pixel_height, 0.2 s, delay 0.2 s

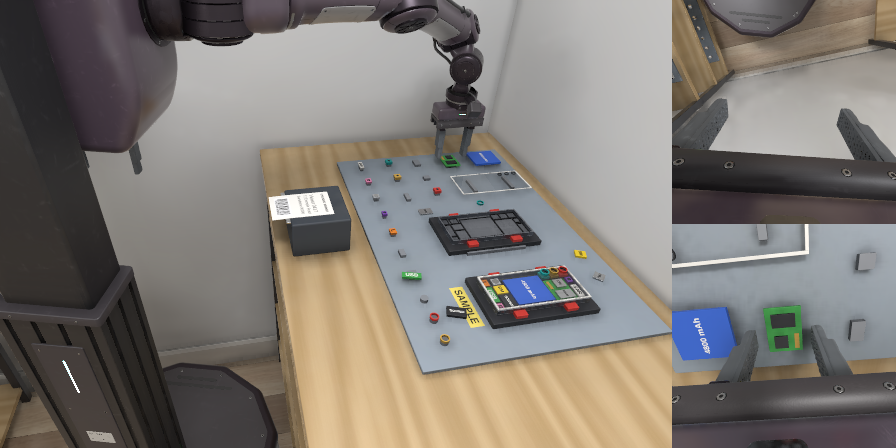R 291 546 1033, 0 100 0, -98 0 -20, 53. L -480 537 917, 0 100 0, -100 0 9, 110. Base. Camera 588, 1 60 80, 100 -2 0

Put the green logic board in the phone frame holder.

R450152038500500500499 L110165051500500500500 B500500500
